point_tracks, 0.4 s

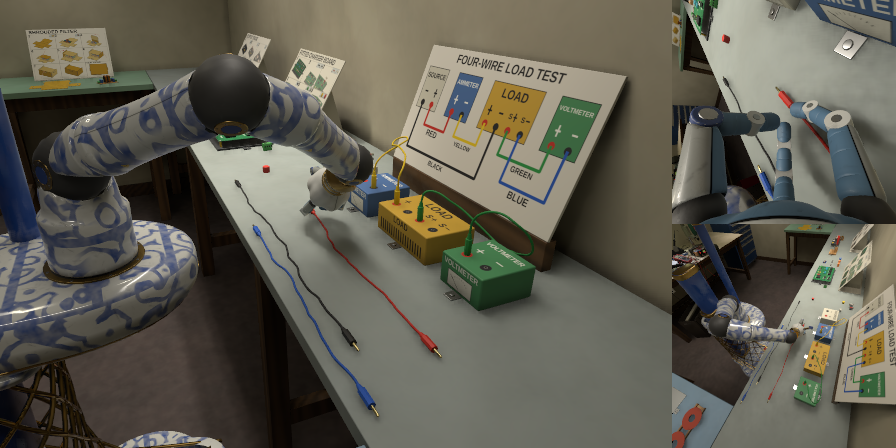R -45 -48 1125, -30 23 93, 22 96 -17, 16, tips 0 -13 128, 15 8 147, -15 9 147. Base. Camera 474, 0 -91 -43
0: (330.3, 185.5, 1.013)
1: (313.1, 194.1, 1.128)
2: (316.5, 209.3, 1.121)
3: (0.000, -0.013, 0.128)
4: (0.015, 0.008, 0.147)
5: (-0.015, 0.009, 0.147)
base: (0.000, 0.000, 0.000)

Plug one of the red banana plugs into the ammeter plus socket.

0: (327.7, 194.7, 1.042)
1: (311.3, 202.2, 1.156)
2: (314.6, 217.1, 1.150)
3: (0.000, -0.014, 0.128)
4: (0.015, 0.008, 0.146)
